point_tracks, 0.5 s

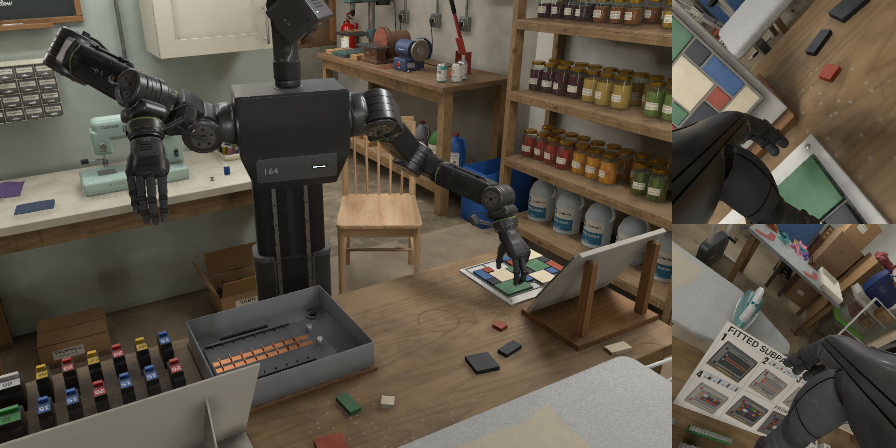R -296 -30 1019, 3 91 41, 22 39 -89, 81, tips 13 -10 103, 18 89 104, 3 90 105, -11 90 102, -24 88 86. L 456 130 1579, 1 88 48, -39 -44 81, 68, tips 12 1 104, 20 -80 105, 6 -80 105, -9 -34 56, -18 -33 50. Base. Camera 837, -3 -91 -41
0: (150.4, 136.8, 0.970)
1: (162.6, 194.9, 1.064)
2: (160.1, 216.4, 0.974)
3: (0.013, -0.010, 0.103)
4: (0.018, 0.089, 0.104)
5: (0.003, 0.090, 0.105)
6: (-0.011, 0.090, 0.102)
7: (-0.024, 0.088, 0.086)
10: (513.6, 232.8, 1.521)
11: (497.2, 264.0, 1.615)
12: (518.0, 280.9, 1.543)
13: (0.012, 0.001, 0.104)
14: (0.020, -0.080, 0.105)
15: (0.006, -0.080, 0.105)
16: (-0.009, -0.034, 0.056)
17: (-0.018, -0.033, 0.050)
base: (0.000, 0.000, 0.000)

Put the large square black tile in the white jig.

0: (150.4, 136.8, 0.970)
1: (162.7, 194.9, 1.064)
2: (160.2, 216.4, 0.974)
10: (497.7, 254.3, 1.409)
11: (482.8, 287.8, 1.500)
12: (502.8, 306.6, 1.426)
13: (0.012, 0.001, 0.105)
14: (0.020, -0.079, 0.105)
15: (0.006, -0.079, 0.105)
